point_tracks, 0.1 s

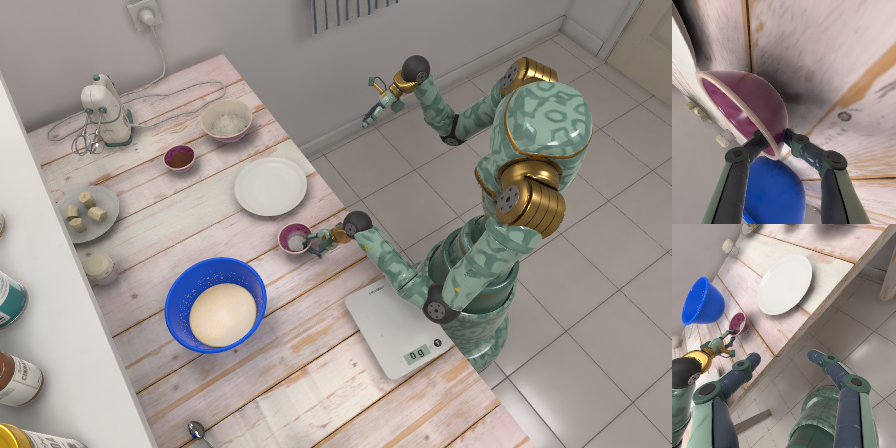R 74 -260 1159, -67 62 41, 7 -49 87, 36, tips 0 -24 96, 0 23 97. L -72 63 1147, -70 35 63, 56 81 17, 0, tips 0 3 94, 0 -5 96. Camera 1049, 0 -51 -86
0: (398.9, 85.3, 1.110)
1: (364.2, 123.8, 1.134)
2: (364.5, 117.2, 1.183)
3: (0.000, -0.024, 0.096)
4: (0.000, 0.023, 0.097)
10: (340.3, 232.0, 1.072)
11: (308.7, 251.2, 1.148)
12: (304.2, 244.7, 1.145)
13: (0.000, 0.003, 0.094)
14: (0.000, -0.005, 0.096)

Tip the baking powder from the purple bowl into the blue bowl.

0: (399.0, 85.4, 1.110)
1: (364.2, 123.9, 1.134)
2: (364.6, 117.3, 1.183)
3: (0.000, -0.023, 0.096)
4: (0.000, 0.023, 0.096)
10: (340.2, 232.0, 1.072)
11: (308.7, 251.2, 1.148)
12: (304.1, 244.8, 1.145)
13: (0.000, -0.022, 0.072)
14: (0.000, 0.032, 0.053)
